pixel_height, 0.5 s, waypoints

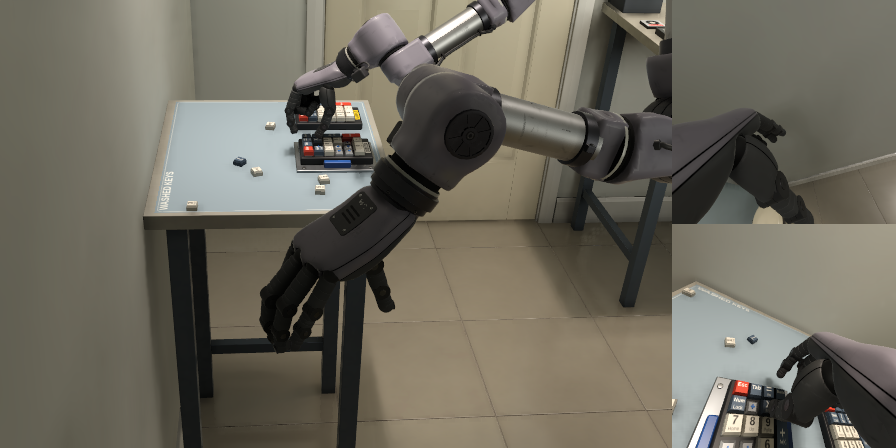R -32 648 1442, -12 99 -4, -96 -11 27, 18, tips 15 24 125, 23 70 125, 5 44 74, -11 40 66, -27 37 59. L 12 486 651, 0 100 0, 94 0 35, 96, tips 15 12 123, 26 -105 124, 5 -106 125, -16 -106 122, -40 -102 103. Base. Camera 700, 2 51 86, 100 -4 0

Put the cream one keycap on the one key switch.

R305112084505501485501t500499500i500500500m500500500r500500499l500500500 L330311214 B500500500
